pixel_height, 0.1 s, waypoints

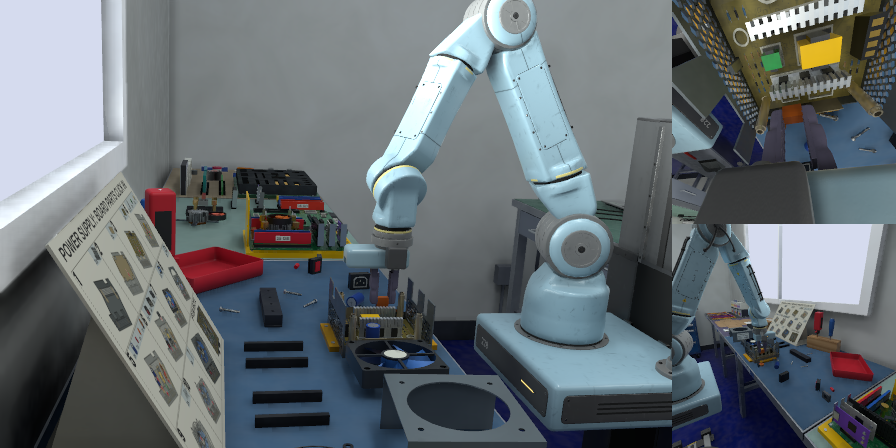R 108 354 1076, 0 100 0, -99 0 -16, 18. Base. Camera 411, 1 21 98, 100 -6 0

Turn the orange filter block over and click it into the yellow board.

R387305038501499499482 B500500500
